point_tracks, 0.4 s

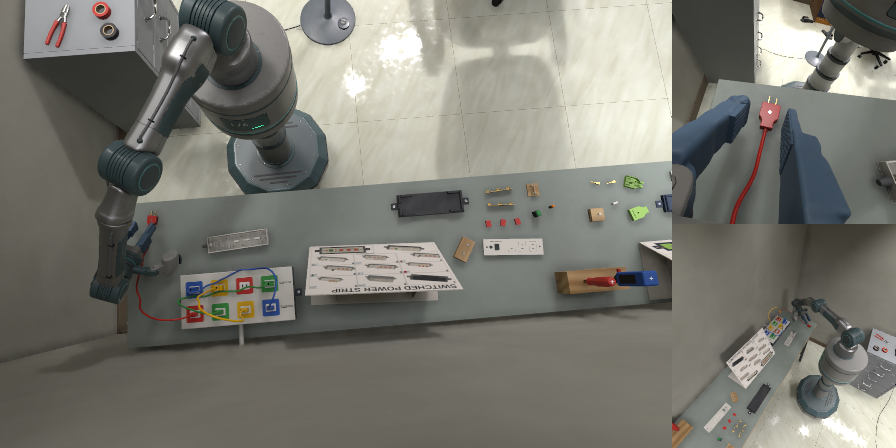R -604 13 1260, 9 -66 74, 99 13 0, 41. Base. Camera 1307, 1 -14 -99
0: (131.2, 253.8, 1.171)
1: (139.6, 225.9, 1.261)
2: (158.4, 228.4, 1.260)
base: (0.000, 0.000, 0.000)

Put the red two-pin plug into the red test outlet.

0: (137.2, 250.0, 1.202)
1: (144.2, 223.1, 1.291)
2: (162.6, 225.0, 1.291)
